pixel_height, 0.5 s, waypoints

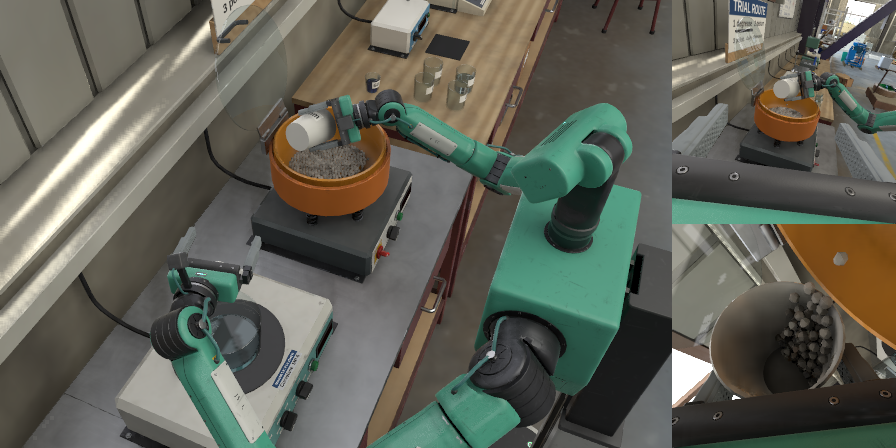R -76 1057 1262, -96 24 -12, 26 85 -46, 83. L -205 880 753, 19 9 98, 98 -1 -19, 110. Camera 1438, -1 74 67, 100 1 0

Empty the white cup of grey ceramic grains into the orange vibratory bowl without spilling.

R307127387465507504497 L222239558
